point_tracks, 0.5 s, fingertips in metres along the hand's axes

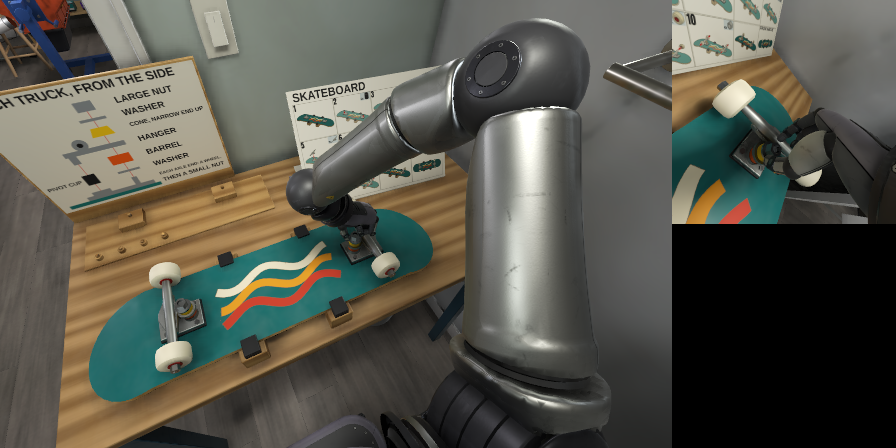R 42 20 632, 0 61 79, 92 -31 24, 14, tips 13 20 104, 13 58 105, 5 36 62, -8 34 55. Base. Head -25 52. Camera 636, 0 -62 -79
0: (359.3, 192.7, 0.537)
1: (347.9, 235.2, 0.628)
2: (362.8, 230.0, 0.636)
3 thumb: (0.013, 0.020, 0.104)
4 index: (0.013, 0.058, 0.105)
5 middle: (0.005, 0.036, 0.062)
6 ring: (-0.008, 0.034, 0.055)
base: (0.000, 0.000, 0.000)
head: (-0.435, 0.906)

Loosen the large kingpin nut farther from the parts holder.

0: (358.2, 193.8, 0.536)
1: (348.2, 229.1, 0.638)
2: (361.1, 238.2, 0.624)
5 middle: (0.005, 0.036, 0.063)
